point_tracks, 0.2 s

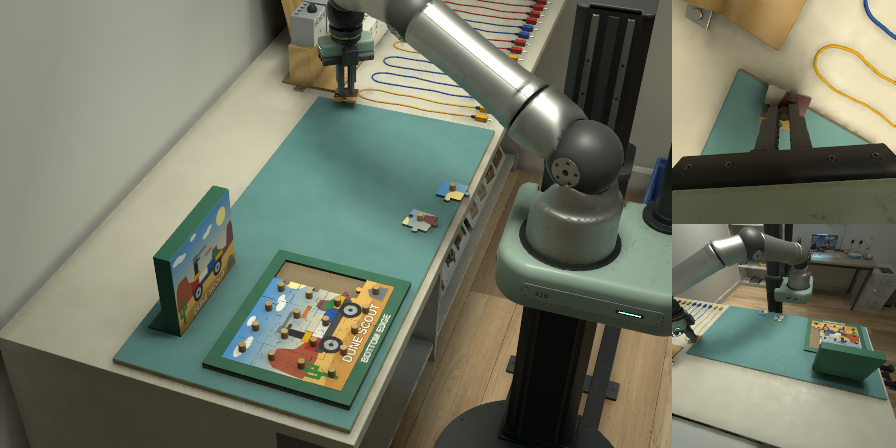R 22 -294 2103, 1 79 62, 97 -16 19, 11. Camera 1115, -1 -79 -62
0: (344.9, 37.1, 2.029)
1: (338.2, 88.2, 2.100)
2: (351.9, 86.3, 2.106)

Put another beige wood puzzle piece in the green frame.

0: (345.0, 33.7, 2.000)
1: (340.7, 85.4, 2.072)
2: (349.6, 83.9, 2.076)
